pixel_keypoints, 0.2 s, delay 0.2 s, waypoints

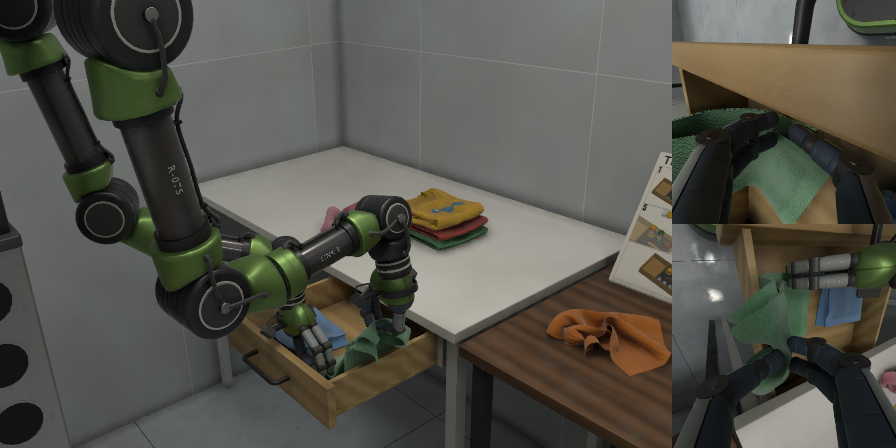R 79 184 1250, -17 67 73, -57 -67 48, 1, tips 0 -7 141, 12 11 146, -12 11 146. L -29 292 1338, 44 88 -18, -44 39 81, 9, tips 0 13 145, 12 -13 147, -12 -13 147. Base. Camera 1479, -5 -92 -38

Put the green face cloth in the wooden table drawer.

R554593506544658504538649503t500515492i500485493m500485492 L454631512475714514482708511t500506502i500500500m500500500 B500500500
